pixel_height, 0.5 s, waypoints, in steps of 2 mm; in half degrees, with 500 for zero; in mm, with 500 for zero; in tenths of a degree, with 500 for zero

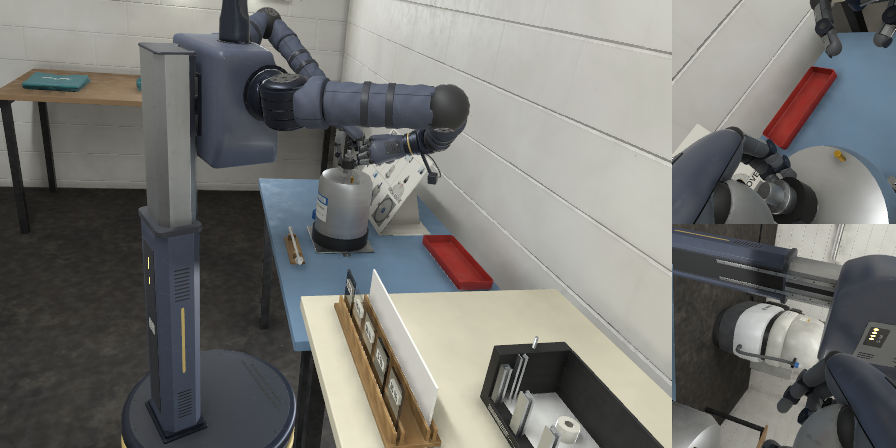R 125 459 1423, -46 50 73, -85 0 -53, 15, tips 15 25 124, 16 68 125, 6 43 75, -10 40 66, -21 39 59. L 91 508 1574, 0 100 0, -98 0 22, 34, tips 14 -22 124, 24 -71 125, 6 -70 125, -10 -43 56, -22 -42 51. Base. Camera 1502, 4 42 91, 99 -10 0

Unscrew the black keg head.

R363161521500500500501t500499500i500500500m500500500r500500500l500500500 L348160497500395500485t504476494i499513497m500511496r500500500l500500500
